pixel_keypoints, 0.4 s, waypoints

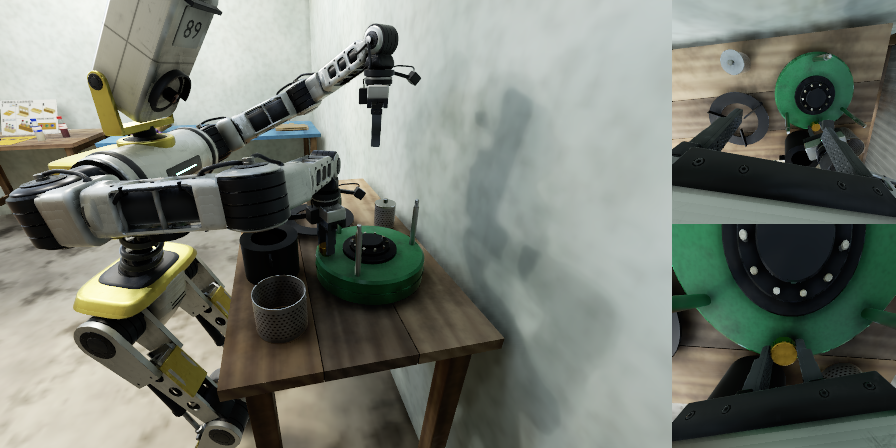R -24 55 764, 1 89 46, 49 39 -78, 32. L 101 -222 771, 1 89 45, -13 45 -88, 110. Base. Camera 1290, -1 -89 -45

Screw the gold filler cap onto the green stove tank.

R488467500492526497485538504 L541291500 B500500500
